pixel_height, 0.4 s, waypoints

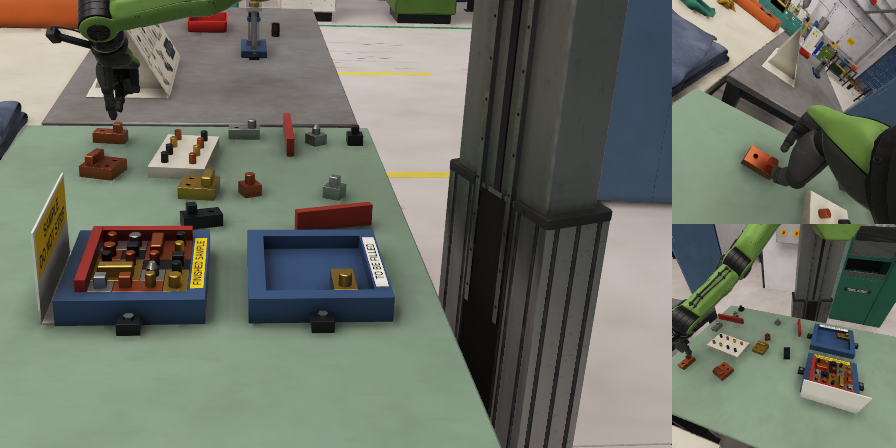R -388 493 1666, 2 100 3, 7 -3 100, 15, tips 15 25 123, 16 66 124, 6 43 73, -10 40 65. Base. Camera 558, 1 39 92, 100 -4 0

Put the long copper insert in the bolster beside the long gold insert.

R116108063500499500507t500497501i499506502m500500501r500500501 B500500500
